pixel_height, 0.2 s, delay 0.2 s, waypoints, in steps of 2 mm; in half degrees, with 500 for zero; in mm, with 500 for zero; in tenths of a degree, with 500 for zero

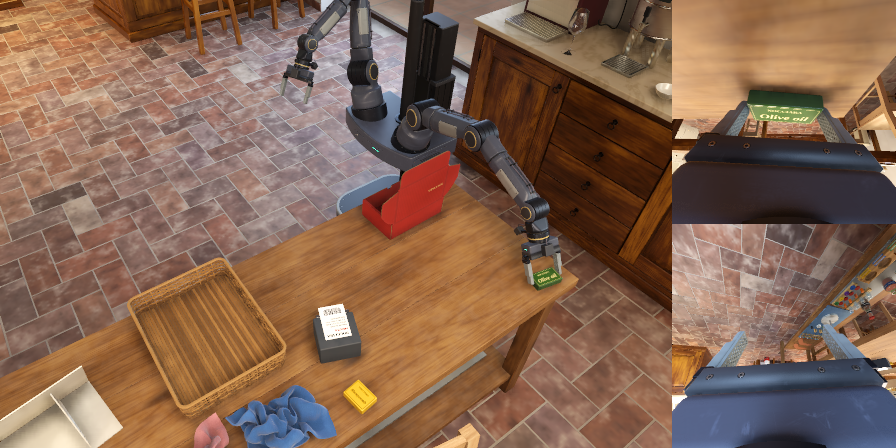R -180 1198 1957, -28 85 -45, 85 0 -53, 110. L 678 1340 1102, 22 82 -53, 92 0 38, 99. Base. Camera 2112, 0 71 71, 100 0 0

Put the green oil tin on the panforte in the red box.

R293096457498500500500 L544275385500499500492 B499500500
